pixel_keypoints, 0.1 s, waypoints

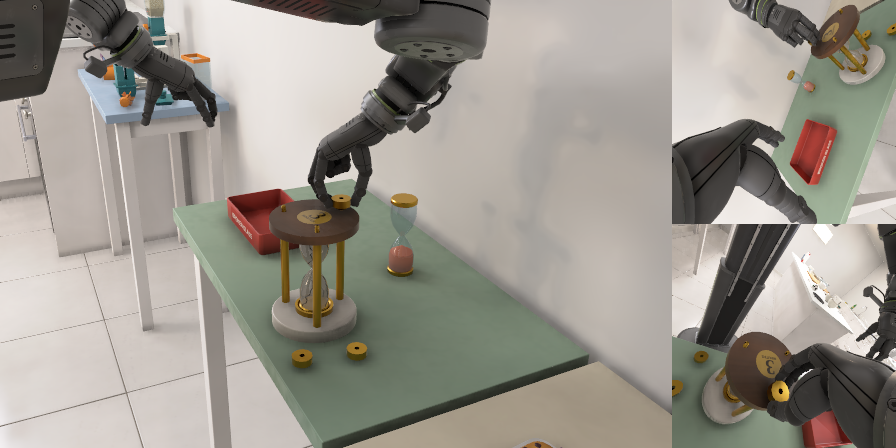R 7 -35 917, -2 91 42, -100 -2 0, 22, tips 12 22 104, 20 56 105, 5 56 105, -8 35 47, -18 35 43. L -247 -163 1059, -4 73 68, -100 3 -9, 81, tips 13 11 103, 20 -89 104, 5 -89 105, -8 -34 56, -18 -32 50. Base. Camera 533, 1 -91 -42

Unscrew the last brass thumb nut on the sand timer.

R503332498517466486489456510t500499500i500503500m500503500r500500500l500499501 L332240500309344500374342500t500500500i500500500m500500500r500499499l500500500 B501500500
